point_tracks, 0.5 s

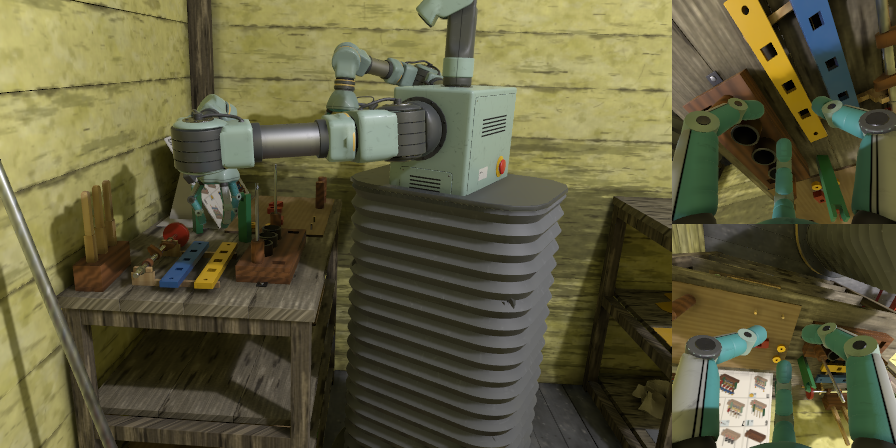R 12 -235 1602, -7 98 17, -35 14 -93, 42, tips 0 -29 146, 26 15 146, -25 15 147. L -269 -11 1281, -2 96 29, -100 -2 1, 52, tips 0 40 146, 27 -16 145, -27 -15 145. Base. Camera 1253, 3 -96 -29
0: (342.4, 100.1, 1.582)
1: (342.8, 142.3, 1.631)
2: (335.4, 142.3, 1.574)
3: (0.000, -0.029, 0.146)
4: (0.026, 0.015, 0.146)
5: (-0.025, 0.015, 0.147)
10: (217.0, 167.1, 1.247)
11: (203.7, 217.7, 1.282)
12: (234.7, 218.5, 1.281)
13: (0.000, 0.040, 0.146)
14: (0.027, -0.016, 0.145)
15: (-0.027, -0.015, 0.145)
base: (0.000, 0.000, 0.000)

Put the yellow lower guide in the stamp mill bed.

0: (356.6, 85.5, 1.598)
1: (358.5, 126.2, 1.660)
2: (351.6, 128.3, 1.605)
3: (0.000, -0.028, 0.146)
5: (-0.025, 0.014, 0.147)
10: (218.9, 199.4, 1.269)
11: (203.3, 248.1, 1.304)
12: (237.9, 249.2, 1.303)
13: (0.000, 0.039, 0.147)
14: (0.034, -0.020, 0.147)
15: (-0.034, -0.019, 0.147)
